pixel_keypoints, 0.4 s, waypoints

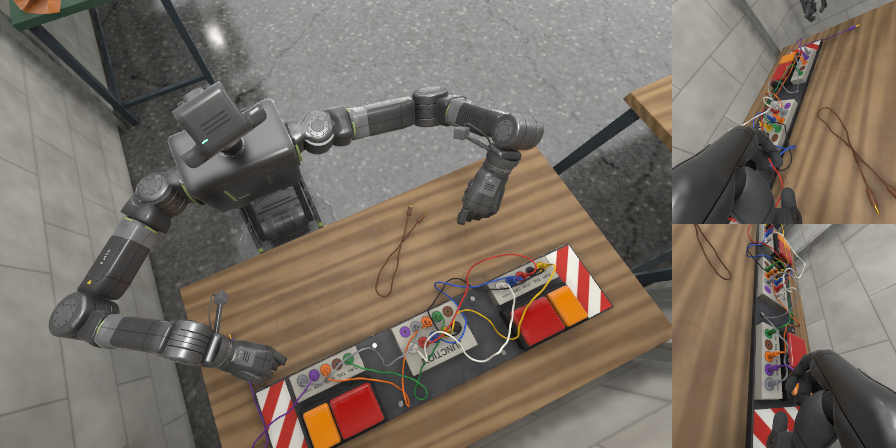R -172 332 738, 1 56 83, 99 12 -9, 15, tips 17 26 107, 17 69 108, 6 43 74, -10 40 66, -21 39 59. L 322 -38 779, 3 31 95, 36 -89 28, 15, tips 17 -25 106, 17 -68 108, 6 -43 75, -10 -40 66, -21 -39 60. Base. Camera 1781, -4 -31 -95

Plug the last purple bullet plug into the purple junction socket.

R385713515395696534412693538t500500500i499500501m500500500r500500500l500500500 L644447500626465502623487499t500499500i500500500m500500500r500500500l500501500 B500500500
